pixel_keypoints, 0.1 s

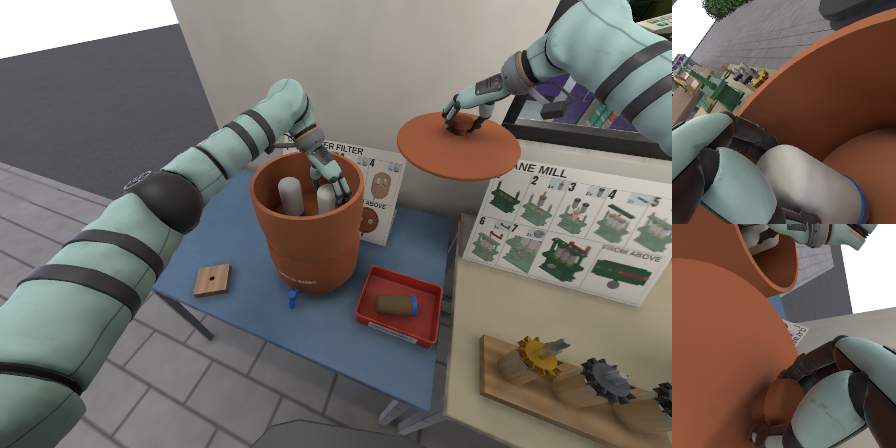R 263 -205 516, 14 32 94, -96 -19 21, 23, tips 13 19 104, 18 55 105, 3 54 105. L -16 -60 554, 3 69 72, -78 -44 45, 45, tips 11 -11 104, 18 -69 105, 2 -67 105. Base. Head 8 38. Camera 654, -2 -69 -72

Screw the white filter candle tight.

R648276491630353496616351490t501521494i499482493m501493497 L490387498486450499498468500t503488499i499507499m501504499 B500500500 E501500
